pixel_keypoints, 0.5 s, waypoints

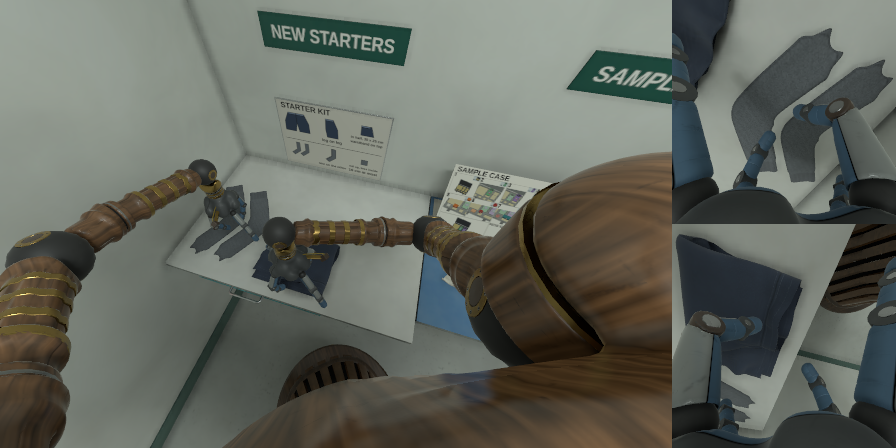R -142 178 848, 0 55 83, -71 59 -39, 90, tips 0 -55 179, 146 0 158, 0 55 179, -146 0 158. L -425 -10 1019, 0 55 83, -63 65 -43, 44, tips 0 31 179, 146 0 158, 0 -32 179, -146 0 158. Base. Head -22 56. Camera 1738, 0 -55 -83

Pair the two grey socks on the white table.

R453552500470559500446591500t500500500i500500500m500500500r500500500 L387468500391503498405487503t500500500i501500500m500500500r499500500 B536549449
